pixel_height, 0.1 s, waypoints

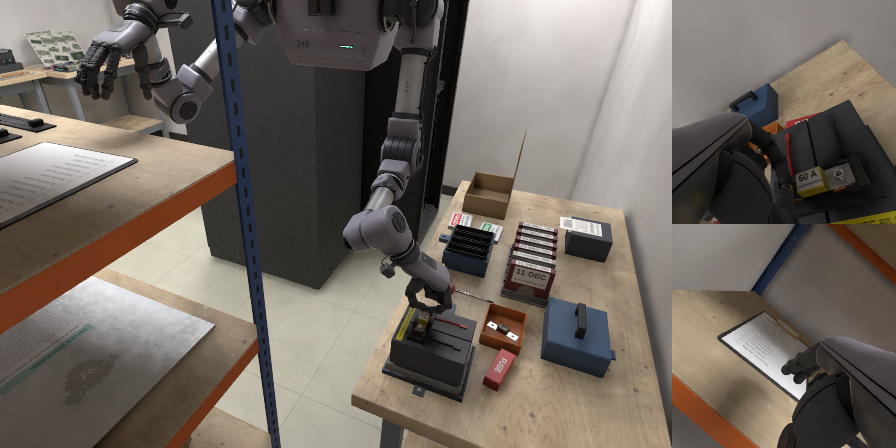R -407 212 833, -11 97 -23, -33 -26 -91, 96, tips 15 -12 123, 26 105 124, 5 106 125, -16 106 122, -40 102 103. L 201 639 688, 0 100 0, -99 0 14, 0, tips 16 -36 109, 21 -54 109, 5 -45 63, -12 -43 56, -28 -40 51. Base. Camera 755, 0 52 85, 100 0 0

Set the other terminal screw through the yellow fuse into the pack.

R124092543501500500500 L427310115500521500500t502493497i499507496m500501500r500501500l500501501 B500499500
